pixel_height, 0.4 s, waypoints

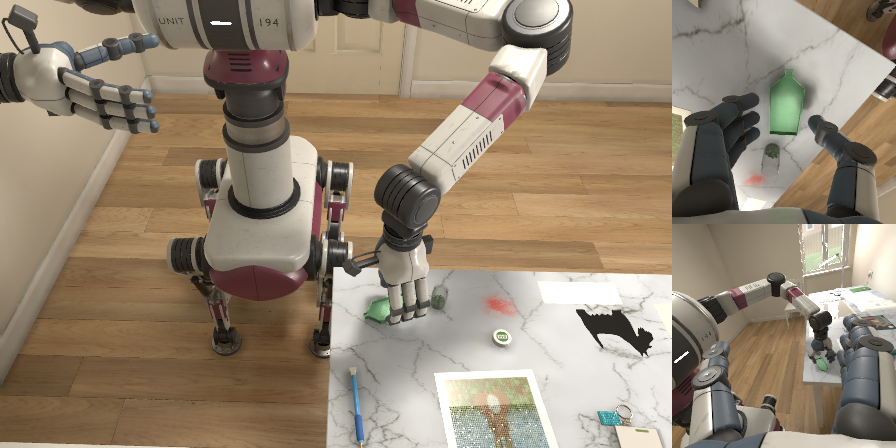R -246 343 615, 98 7 19, 17 13 -98, 126, tips 0 -75 145, 23 74 147, 0 74 147, -23 74 147. L 103 728 551, 0 100 0, -32 0 95, 57, tips 0 38 145, 23 -36 147, 0 -36 147, -23 -37 147. Camera 769, 0 71 71, 100 0 0

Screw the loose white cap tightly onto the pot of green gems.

R144073426 L399280087500500500501t500500500i500500500m500500500
